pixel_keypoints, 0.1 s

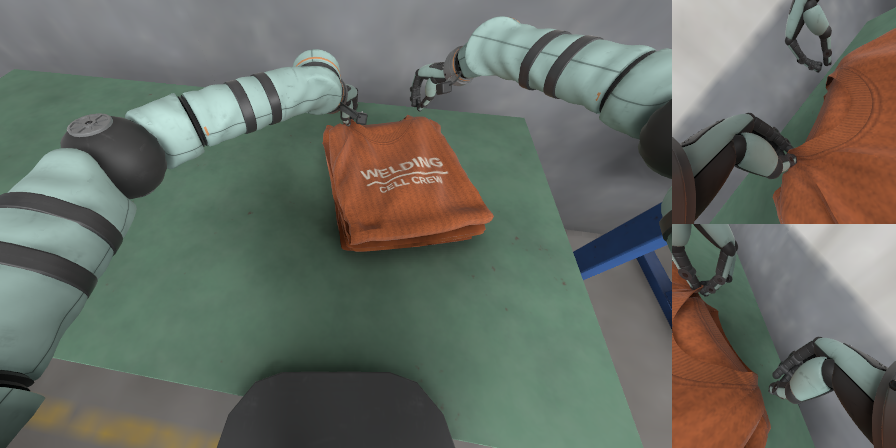R 195 -285 607, -5 44 90, -44 -82 37, 5, tips 13 31 105, 18 48 105, 3 48 106. L 29 -241 599, 8 36 93, -35 88 -31, 0, tips 14 -37 102, 18 -46 105, 3 -45 104. Base. Head 0 45. Camera 470, 0 -53 -85

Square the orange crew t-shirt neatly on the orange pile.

R602237484584323487576309490t500496500i500503500m500504500 L509276501t501490496i499510496m500502499 B500500500 E500500
